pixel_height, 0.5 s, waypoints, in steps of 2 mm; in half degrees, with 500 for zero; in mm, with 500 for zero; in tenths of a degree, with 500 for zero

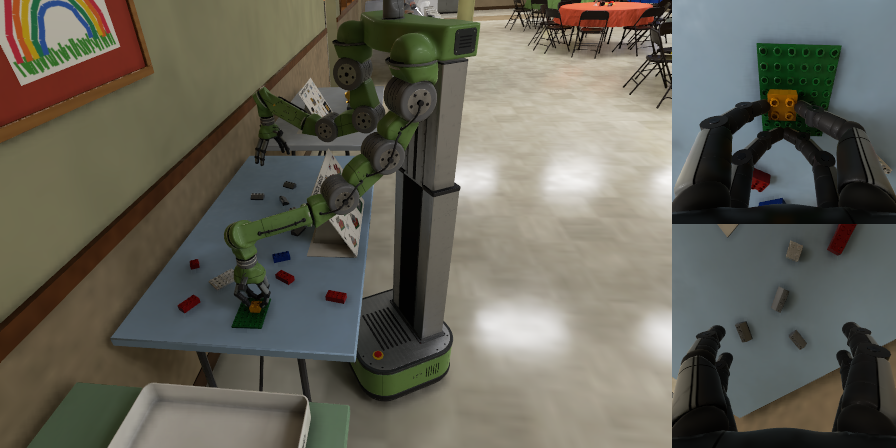R -319 688 1642, 0 100 0, -69 0 -73, 126, tips 18 -74 147, 18 74 147, -18 74 147, -18 -74 147. L -305 877 936, 0 100 0, -100 0 10, 25, tips 18 18 146, 18 -23 146, -18 -5 147, -18 5 146. Base. Camera 1680, -3 54 84, 100 6 0

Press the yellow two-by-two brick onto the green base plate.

R272155496r500500500 L255301398500500500485t500477489i500535483m500534476r500466476 B500500500
